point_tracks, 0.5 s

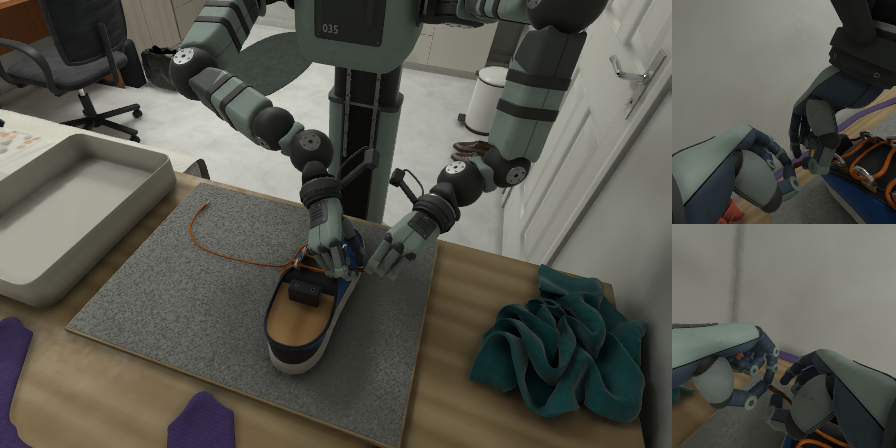R 33 71 566, 53 81 25, -32 47 -82, 7, tips 15 25 91, 15 53 92, 6 37 62, -8 34 55. L 47 72 559, -60 75 28, 31 -10 94, 0, tips 15 -31 91, 16 -42 92, 5 -37 57, -8 -35 51. Base. Camera 582, 3 -71 -71
0: (313.1, 203.7, 0.536)
1: (359.9, 266.2, 0.577)
2: (354.8, 276.8, 0.555)
3: (0.015, 0.025, 0.091)
4: (0.015, 0.053, 0.092)
5: (0.006, 0.037, 0.062)
6: (-0.008, 0.034, 0.055)
10: (422.9, 209.5, 0.526)
11: (369.4, 271.1, 0.569)
12: (366.2, 274.2, 0.550)
13: (0.015, -0.031, 0.091)
14: (0.016, -0.042, 0.092)
15: (0.005, -0.037, 0.057)
16: (-0.008, -0.035, 0.051)
base: (0.000, 0.000, 0.000)

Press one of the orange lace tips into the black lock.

0: (312.8, 206.0, 0.538)
1: (359.4, 268.1, 0.580)
2: (354.3, 278.7, 0.557)
10: (422.9, 209.5, 0.526)
11: (369.4, 271.2, 0.568)
12: (366.2, 274.3, 0.549)
13: (0.015, -0.034, 0.089)
14: (0.017, -0.040, 0.090)
15: (0.005, -0.037, 0.058)
